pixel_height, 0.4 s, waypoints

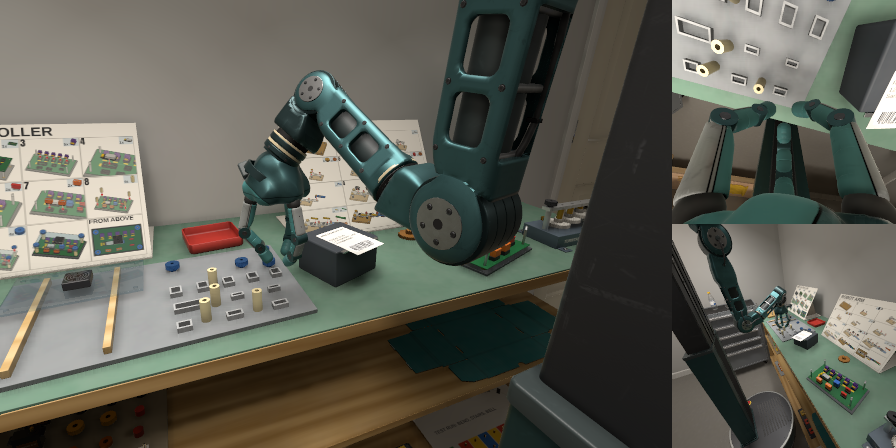R -82 261 538, 2 100 0, 97 -2 23, 23, tips 0 -20 152, 17 10 152, -17 10 152. Base. Camera 365, 1 36 93, 100 -3 0

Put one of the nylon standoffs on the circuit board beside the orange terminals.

R253256105500495503499t500500500i500500500m501500499 B500500500
